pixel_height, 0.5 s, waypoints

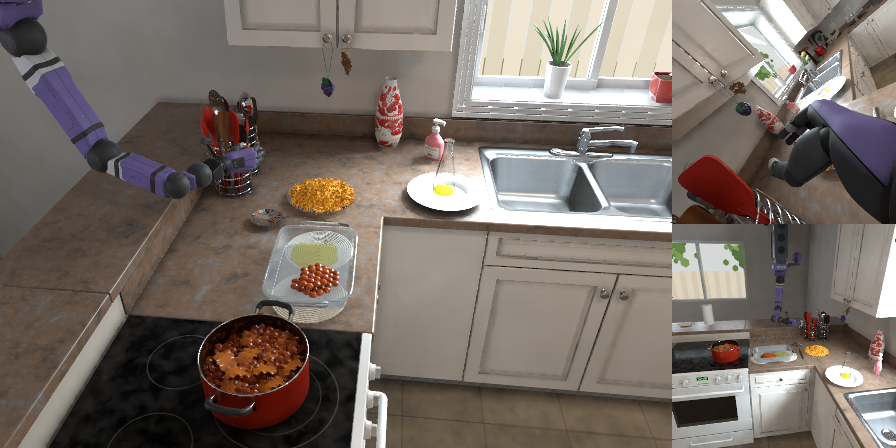R -281 789 1642, 4 9 100, 100 -2 -4, 32, tips 15 24 122, 21 72 123, 4 71 123, -12 73 120, -27 72 107. Base. Camera 1032, 0 55 83, 100 0 0

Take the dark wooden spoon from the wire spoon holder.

R248144243500500500501t500500500i500500499m500500500r500501500l500500500 B502574501
